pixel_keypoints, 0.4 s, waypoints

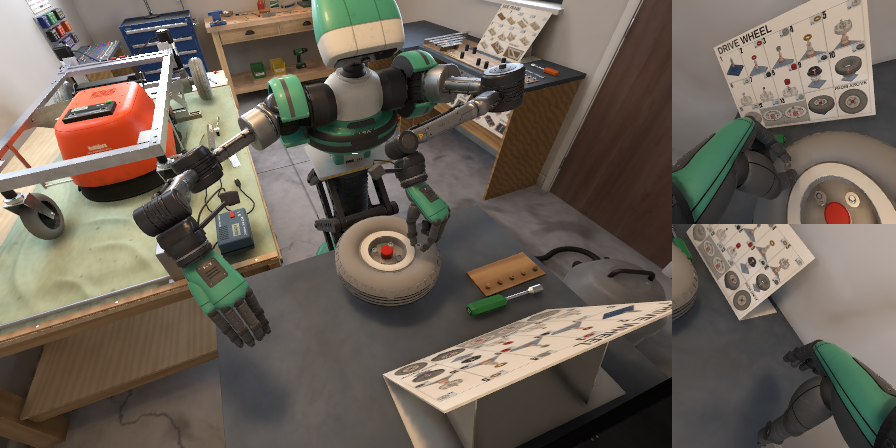R -166 160 571, 7 73 68, 73 43 -53, 95, tips 15 -8 124, 21 102 126, 4 102 125, -12 103 122, -27 100 104. L 189 45 708, -6 84 55, -70 -43 57, 3, tips 16 -33 124, 16 -58 126, 7 -44 68, -10 -41 61, -22 -40 55. Base. Camera 690, -7 -72 -69

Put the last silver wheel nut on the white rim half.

R388568500390603503429659497t500499500i500501499m500500500l500501499 L557465518548533508554536517t501496499i501504499m500500500r500501500l500500500 B500500500
